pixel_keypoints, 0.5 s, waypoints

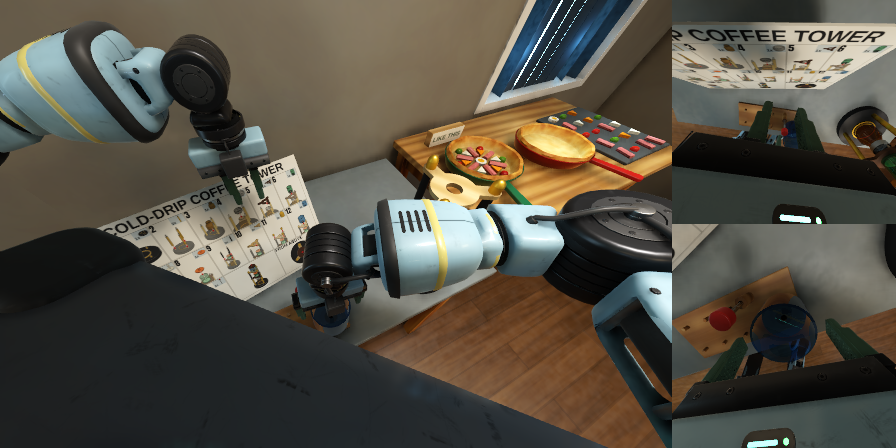R -12 174 482, 0 62 78, 96 -22 18, 110. L -173 -59 447, 0 62 78, 93 -29 23, 32. Base. Head 20 52. Camera 1356, 0 -62 -78

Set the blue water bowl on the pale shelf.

R492590534 L390372500 B500500500
